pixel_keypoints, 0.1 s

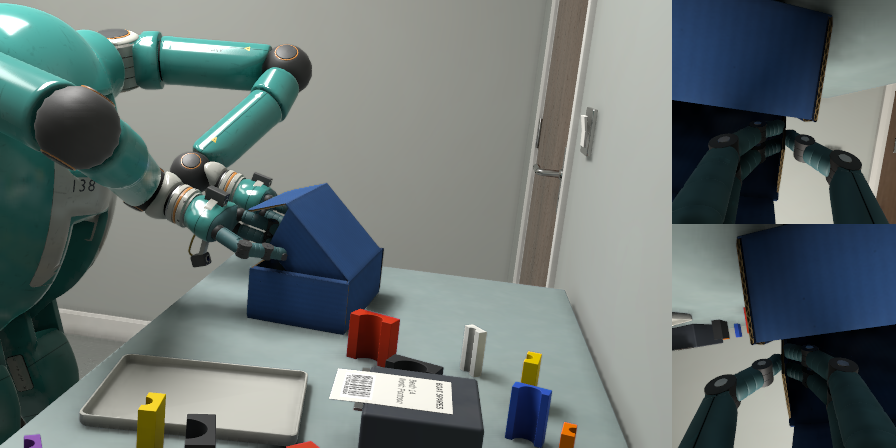R -78 39 1183, 88 41 -23, 35 -26 90, 0, tips 0 -7 142, 12 6 144, -12 8 144. L -27 2 1370, 92 37 -13, 18 -10 98, 0, tips 0 7 143, 12 -7 144, -12 -8 145. Base. Camera 393, 9 -97 -21

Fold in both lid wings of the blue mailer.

R374490499441545499447539499t500520488i500485493m500482491 L417459499484499500481501500t500479487i500516492m500520490 B500500500
